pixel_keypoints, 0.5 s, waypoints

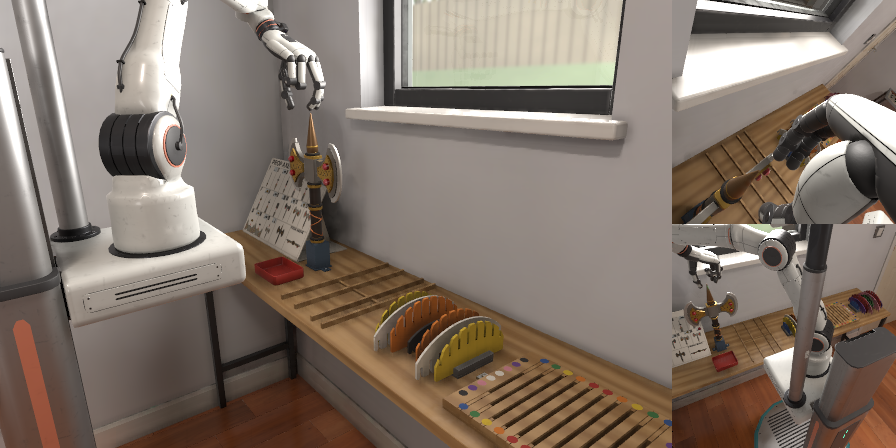R -94 -333 1340, 4 95 30, 83 13 -54, 55, tips 21 29 177, 33 105 178, 9 105 178, -14 57 93, -31 55 85. Base. Camera 555, -4 -96 -29

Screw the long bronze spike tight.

R432238460426310459446310461t500500500l500500500 B500500500
